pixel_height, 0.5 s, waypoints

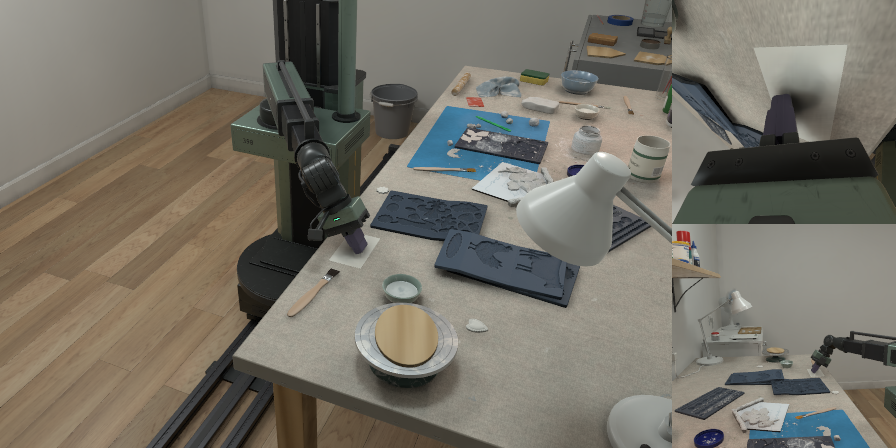R 57 777 1110, 48 85 -21, -78 52 34, 0. Base. Camera 792, 0 54 84, 100 -1 0

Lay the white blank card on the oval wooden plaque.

R353243014500500500501 B500500501
